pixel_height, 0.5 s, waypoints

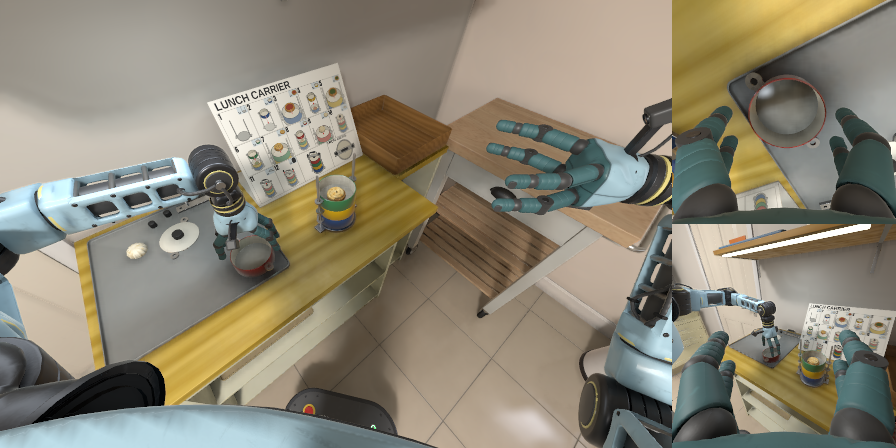R 228 212 273, -95 7 32, 32 3 95, 112, tips 19 -66 131, 19 66 131, -19 66 131, -19 -66 131. L -205 494 330, 0 100 0, -98 0 -20, 108, tips 18 62 131, 19 -62 131, -19 -62 131, -19 62 131. Base. Camera 566, 0 78 62, 100 0 0

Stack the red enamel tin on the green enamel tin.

R505162354500500500500 L251253033500500500501t500500500i500500500m500500500r500500500 B500500500
